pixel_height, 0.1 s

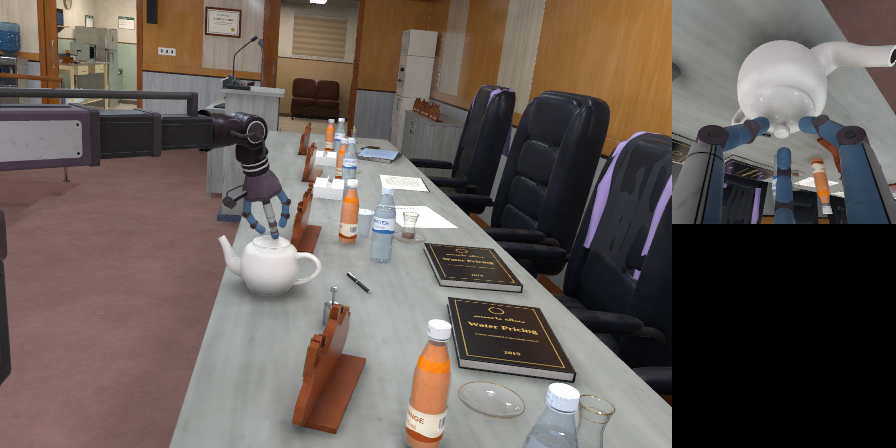R -113 397 1317, 26 93 26, -28 -18 94, 39, tips 0 -27 146, 24 14 146, -24 14 146. Camera 547, 2 27 96, 100 -9 0

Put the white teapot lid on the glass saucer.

R271228150500500500495t500504500i496498500m504498500
